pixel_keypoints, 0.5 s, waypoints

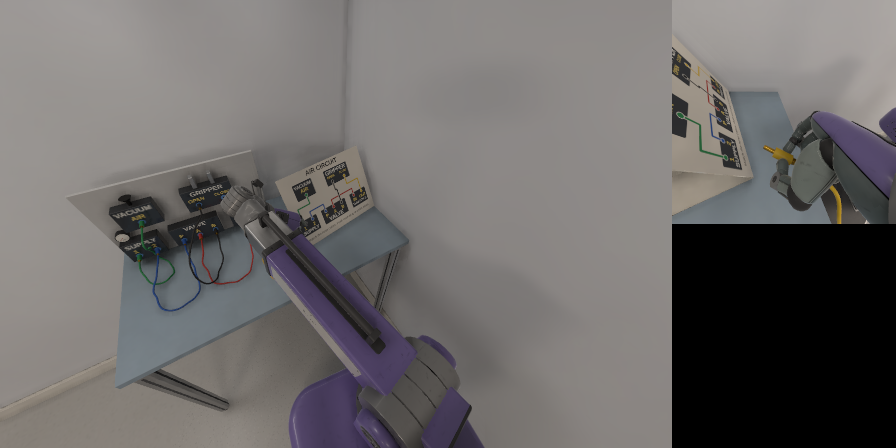R -145 10 796, -3 34 94, 99 12 -1, 0, tips 18 36 104, 19 58 103, 7 32 70, -8 29 64, -17 31 56. Base. Camera 775, 0 -70 -72

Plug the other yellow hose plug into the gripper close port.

R403467530408491519414489526t502513492i503488492m500500500r500500499l500500501
